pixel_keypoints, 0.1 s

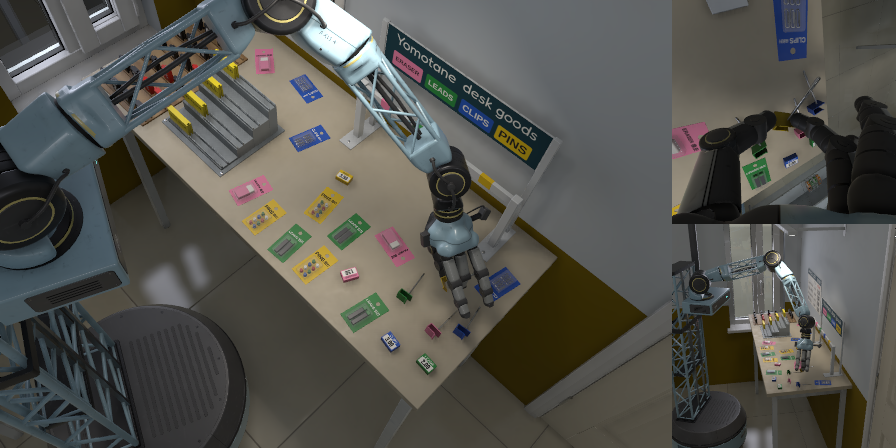R 254 118 1299, 14 78 61, 40 52 -76, 18, tips 0 -23 175, 30 100 174, 0 19 178, -30 103 173. Base. Camera 2087, 4 -50 -86

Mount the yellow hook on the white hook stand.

R606510497615565493618575501t500508497i500497501m500485494r500505496 B500500500
